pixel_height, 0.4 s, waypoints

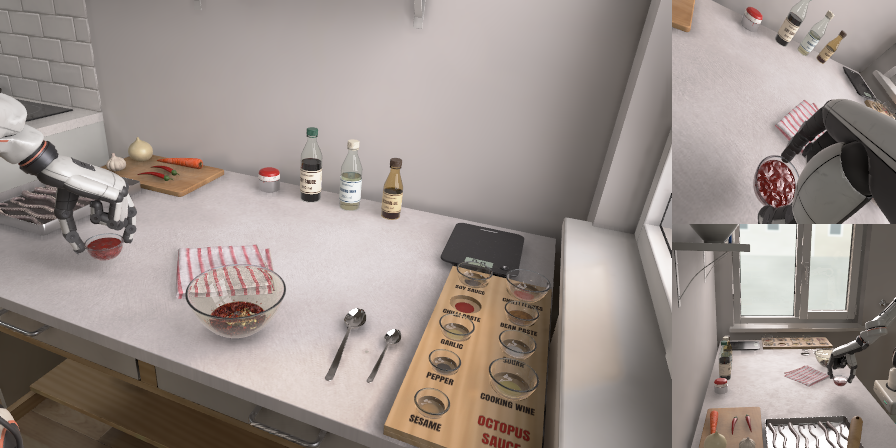R -440 485 888, 0 100 1, 85 0 53, 44, tips 21 22 177, 21 110 178, 9 64 89, -14 60 80, -31 59 73. Base. Camera 568, 2 44 90, 100 -5 0

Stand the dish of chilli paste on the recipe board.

R131236087500501500485t500513499i501486499m500500500r500500500l501499501 B500500500
